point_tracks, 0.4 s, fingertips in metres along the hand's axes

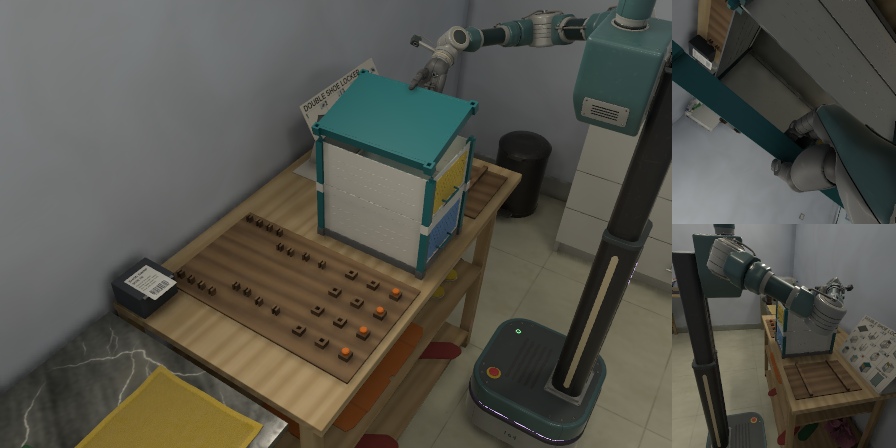R 202 -358 1668, -50 35 -79, -16 86 48, 2, tips 16 42 123, 22 60 125, 3 58 126, -9 38 59, -21 37 55. Base. Camera 2010, 0 -77 -64
0: (428.3, 80.5, 1.763)
1: (412.1, 84.2, 1.663)
2: (410.2, 92.1, 1.673)
3 thumb: (0.016, 0.042, 0.123)
4 index: (0.022, 0.060, 0.125)
5 middle: (0.003, 0.058, 0.126)
6 ring: (-0.009, 0.038, 0.059)
7 little: (-0.021, 0.037, 0.055)
base: (0.000, 0.000, 0.000)

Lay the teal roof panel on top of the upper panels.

0: (429.2, 84.9, 1.771)
1: (413.8, 88.1, 1.669)
2: (411.9, 95.3, 1.678)
3 thumb: (0.020, 0.073, 0.107)
4 index: (0.021, 0.047, 0.121)
5 middle: (0.004, 0.044, 0.119)
6 ring: (-0.010, 0.038, 0.059)
7 little: (-0.020, 0.037, 0.055)
